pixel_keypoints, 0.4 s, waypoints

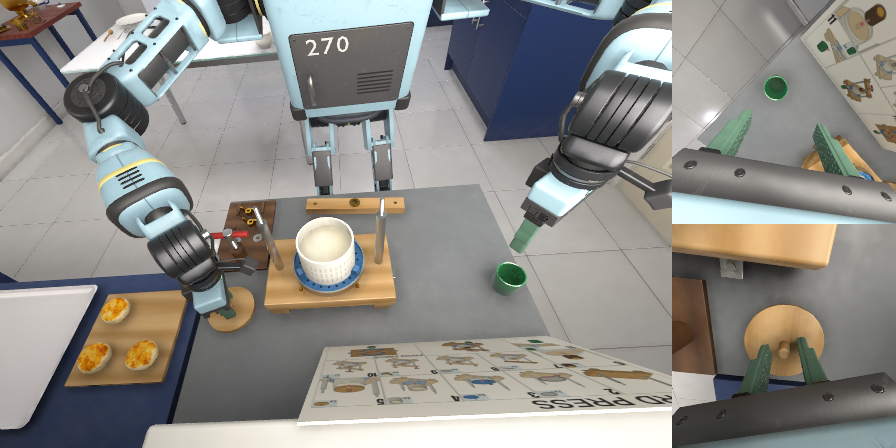R -226 168 636, 7 62 78, 36 71 -60, 33. L 320 10 487, 7 63 77, -81 49 -32, 78. Base. Camera 1340, -8 -63 -77

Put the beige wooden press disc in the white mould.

R367578500391612485392625516 B500500500
